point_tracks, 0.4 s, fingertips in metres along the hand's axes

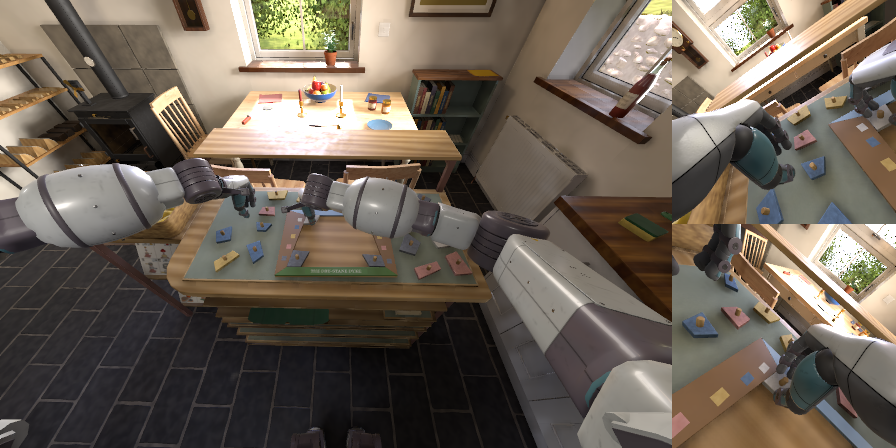R -96 -29 845, 1 62 78, -28 -75 60, 26, tips 21 34 153, 34 80 154, 9 82 154. L -305 -55 769, 0 61 79, 3 79 -61, 27, tips 21 -34 153, 33 -81 155, 9 -82 155. Base. Head 0 49. Camera 662, 0 -66 -75
0: (305.8, 192.2, 0.751)
1: (310.8, 219.9, 0.831)
2: (308.2, 210.9, 0.859)
3 thumb: (0.021, 0.034, 0.153)
4 index: (0.034, 0.080, 0.154)
5 middle: (0.009, 0.082, 0.154)
10: (233.7, 180.3, 0.674)
11: (244.9, 212.2, 0.755)
12: (247.7, 202.0, 0.784)
13 thumb: (0.021, -0.034, 0.153)
14 index: (0.033, -0.081, 0.155)
15 middle: (0.009, -0.082, 0.155)
base: (0.000, 0.000, 0.000)
head: (0.002, 0.850)

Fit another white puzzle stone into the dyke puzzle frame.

0: (307.9, 186.0, 0.728)
1: (312.7, 215.0, 0.808)
2: (310.4, 205.9, 0.836)
4 index: (0.034, 0.082, 0.154)
10: (233.7, 180.2, 0.674)
11: (244.9, 212.1, 0.755)
12: (247.7, 201.9, 0.783)
13 thumb: (0.022, -0.034, 0.154)
15 middle: (0.009, -0.081, 0.155)
head: (0.001, 0.848)
